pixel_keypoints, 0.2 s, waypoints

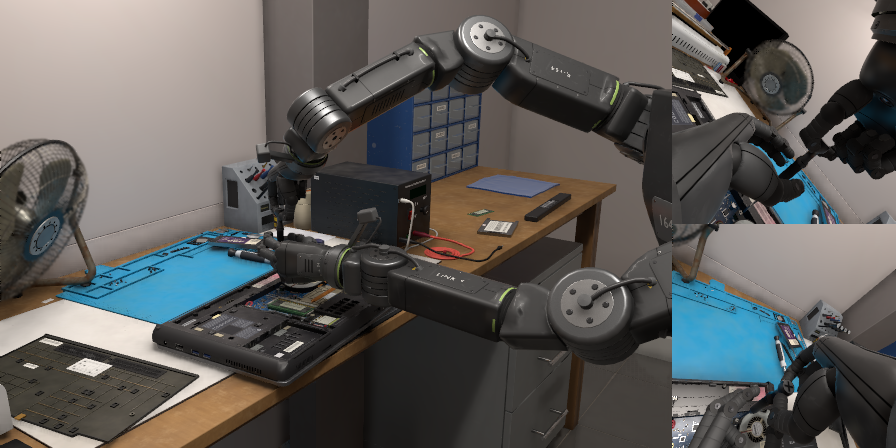R -87 -7 1132, -8 95 32, -39 -32 86, 3, tips 14 28 90, 16 48 91, 5 38 53, -9 36 47, -18 35 43. L -85 24 1132, -36 -27 89, 93 -10 35, 23, tips 13 -22 105, 20 -57 106, 5 -57 105, -8 -34 55, -18 -33 50. Camera 450, 0 -96 -28

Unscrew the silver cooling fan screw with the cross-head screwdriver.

R448381499447495501443490498t502513494i502487492m500500500r500499500l501499501 L470557500459519501431523499t500500500i500501500m500501500r500499500l500500500
